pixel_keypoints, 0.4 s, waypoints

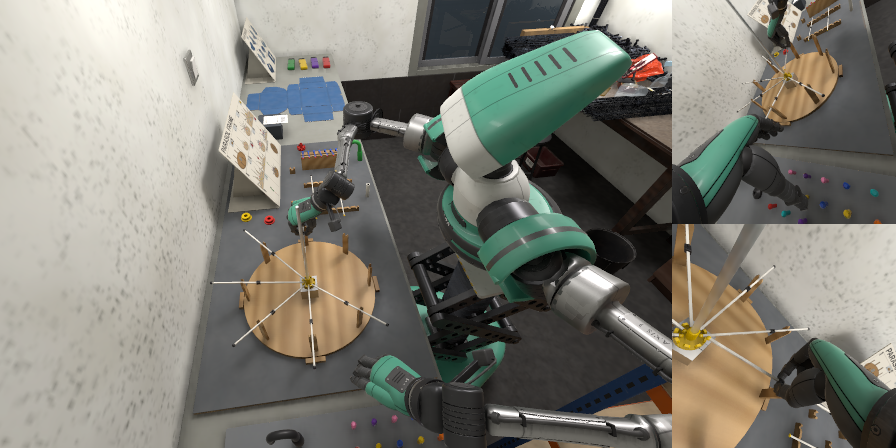R -97 26 940, 0 52 85, -99 8 -6, 0, tips 15 37 125, 16 56 125, 6 45 63, -10 42 56, -22 41 51. L 104 313 595, 2 69 72, 68 52 -52, 96, tips 15 12 123, 21 -106 124, 4 -106 125, -12 -107 122, -28 -104 102. Base. Camera 826, -2 -69 -73

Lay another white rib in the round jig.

R463480502t501509497i501492497m500500500r500500500l500500500 L561710500 B500500500
